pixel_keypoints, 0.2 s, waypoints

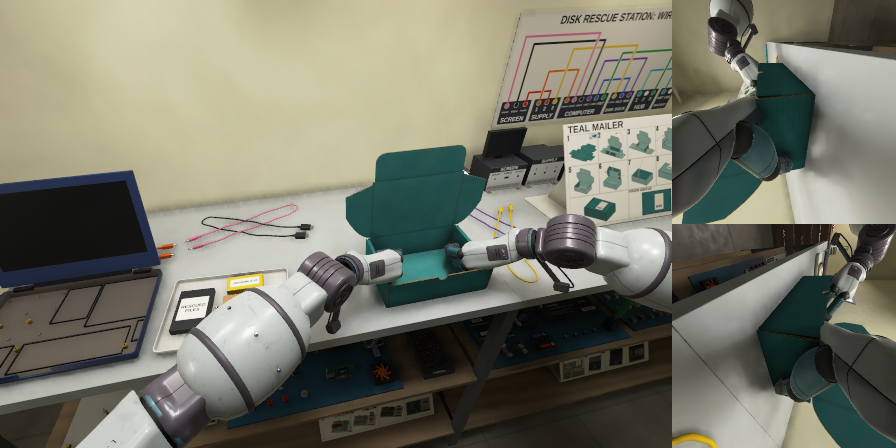R 322 73 845, -9 -2 100, -98 19 -9, 3, tips 21 42 154, 30 66 154, 5 65 155. L 93 89 800, -3 -7 100, -99 14 -2, 14, tips 19 -42 153, 30 -80 156, 7 -73 151. Base. Camera 586, -2 -81 -58

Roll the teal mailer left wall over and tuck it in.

R646560520624546517619548517t504537485i499483492m501489494 L544577520530562516538561517t499495500i500508498m500515492 B500500500
